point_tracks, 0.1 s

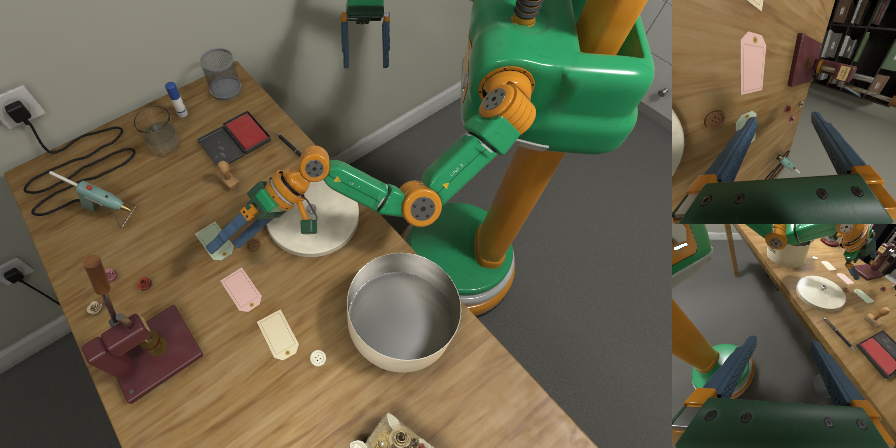R 69 -372 1053, 3 100 8, -99 4 -10, 80. L -204 37 860, -73 62 28, -32 6 -95, 80. Camera 838, -3 -52 -86
0: (363.7, 7.1, 1.043)
1: (386.6, 61.0, 1.058)
2: (343.6, 61.3, 1.048)
10: (270.7, 202.1, 0.826)
11: (211.3, 245.6, 0.813)
12: (240.1, 240.1, 0.907)

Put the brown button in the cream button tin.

0: (363.8, 7.1, 1.043)
1: (386.6, 61.0, 1.058)
2: (343.6, 61.2, 1.048)
10: (268.1, 192.7, 0.830)
11: (204.6, 225.2, 0.833)
12: (244.5, 236.3, 0.912)
